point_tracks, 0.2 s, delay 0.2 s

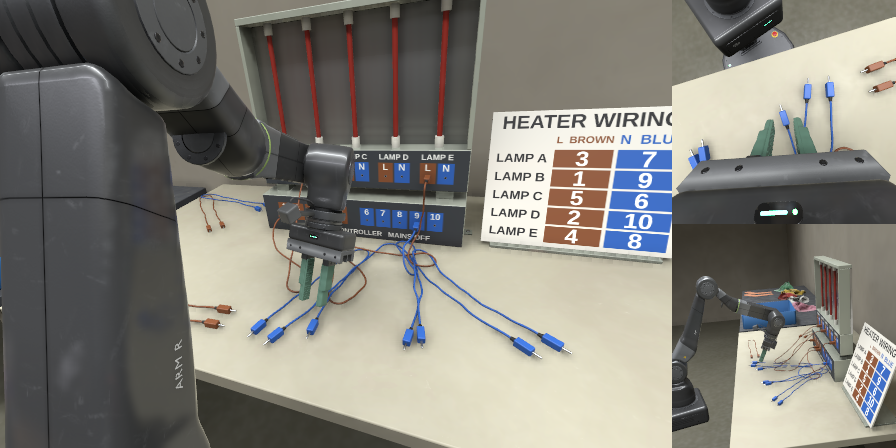R -40 126 565, -15 98 10, -84 -18 51, 27. Base. Camera 430, -9 -89 -45
0: (322.1, 227.4, 0.552)
1: (323.3, 298.8, 0.553)
2: (301.7, 291.0, 0.577)
base: (0.000, 0.000, 0.000)

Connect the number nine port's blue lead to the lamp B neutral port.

0: (321.3, 248.5, 0.566)
1: (323.1, 318.3, 0.565)
2: (301.7, 310.2, 0.589)
